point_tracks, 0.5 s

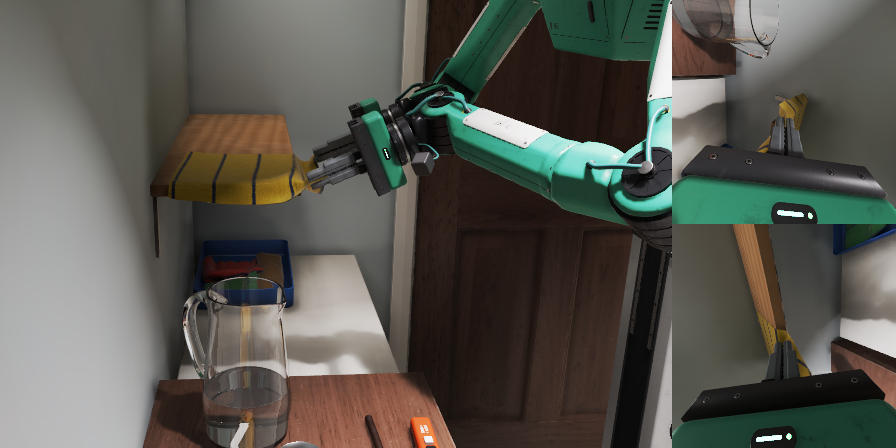R -26 -122 1276, -93 36 2, 35 88 32, 2. L -28 -66 1078, -92 39 2, -37 -87 -32, 2. Base. Camera 618, 2 -96 -30
0: (384.7, 127.4, 1.273)
1: (317.8, 146.8, 1.272)
2: (322.2, 158.1, 1.279)
10: (391.2, 145.7, 1.076)
11: (312.7, 171.0, 1.075)
12: (318.5, 184.4, 1.082)
base: (0.000, 0.000, 0.000)

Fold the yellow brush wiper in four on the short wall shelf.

0: (393.1, 131.0, 1.277)
1: (325.8, 148.1, 1.275)
2: (330.0, 160.1, 1.282)
10: (391.3, 145.8, 1.076)
11: (312.6, 170.6, 1.075)
12: (318.7, 184.9, 1.082)
